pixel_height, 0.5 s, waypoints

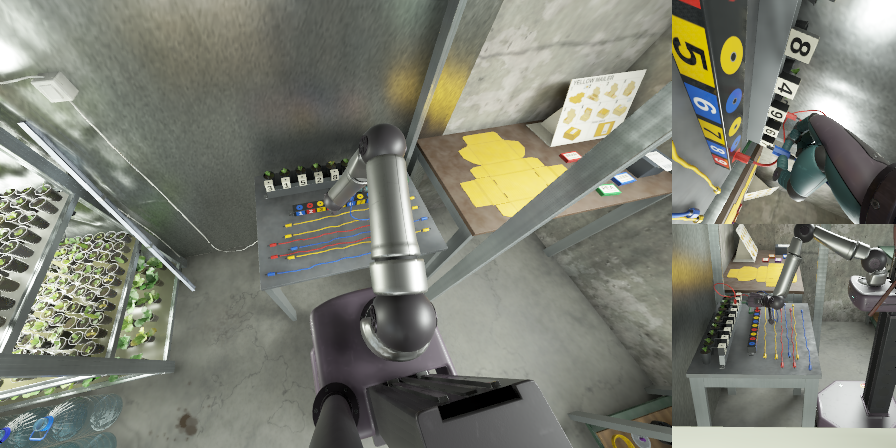R 145 744 673, 90 34 26, -28 -1 96, 1, tips 19 35 106, 19 56 108, 7 46 61, -10 44 55, -22 43 50. Base. Head -12 58. Camera 855, 0 85 53, 100 0 0

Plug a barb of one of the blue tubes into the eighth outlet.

R372187075500496498499t501512494i503487491m500499501r500500500l501499501
